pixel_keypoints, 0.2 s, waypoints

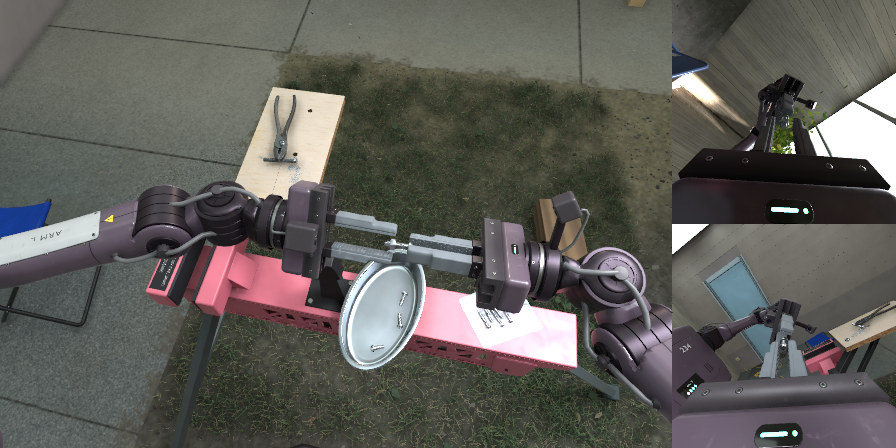R 98 30 561, -97 -17 16, 23 -58 78, 12. L 59 23 567, 97 17 -17, 12 -95 -29, 25. Camera 878, -6 -49 -87

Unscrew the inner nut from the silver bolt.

R683562500581532505579538494 L453501500547516475546534526
